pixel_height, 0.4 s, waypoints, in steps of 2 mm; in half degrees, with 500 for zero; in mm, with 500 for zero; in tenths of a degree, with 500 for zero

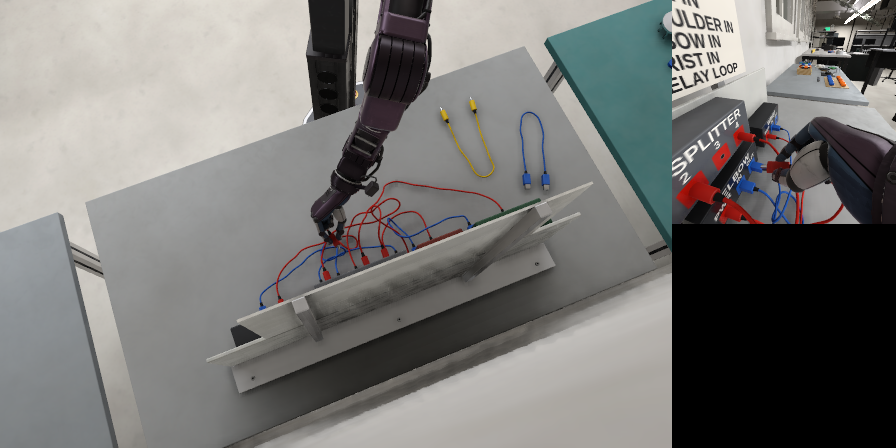R -23 1045 298, 18 77 -61, -96 0 -29, 1, tips 9 29 104, 14 48 106, 6 38 52, -8 36 47, -18 35 43. Base. Camera 2058, -2 95 30, 100 2 0

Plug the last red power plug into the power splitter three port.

R338253503500498500499t508520491i503481491m500500500r500500500l500500500 B500501500
